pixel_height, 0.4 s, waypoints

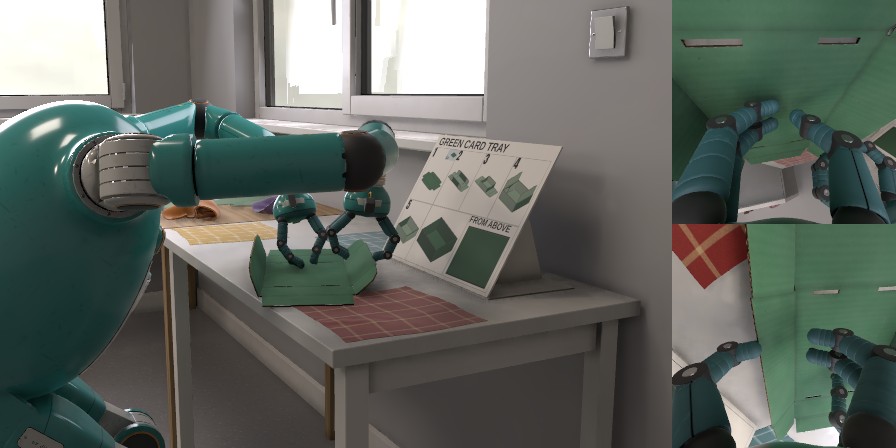R 45 322 1478, -12 99 -1, -99 -12 -7, 45, tips 0 -31 130, 12 31 131, -12 30 131. L -64 339 1565, 22 87 -44, 97 -21 7, 11, tips 0 15 145, 12 -13 146, -12 -14 147. Base. Camera 365, 0 17 99, 100 1 0

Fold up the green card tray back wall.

R356259042500499501485t500509497i500500500m500500500 L304264012500500501515t500500500i500472507m500500500 B500500500
